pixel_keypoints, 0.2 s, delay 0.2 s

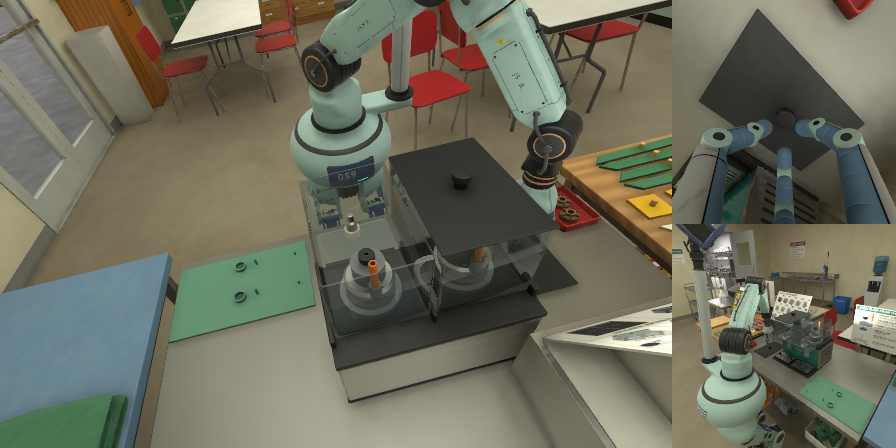R 427 17 763, 14 70 70, 40 61 -68, 32, tips 0 -24 147, 20 12 146, -21 12 147. Base. Camera 1418, -15 -70 -70

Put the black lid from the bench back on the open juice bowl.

R693461520670506520690529515t500499500i500500500m500500500 B500500500
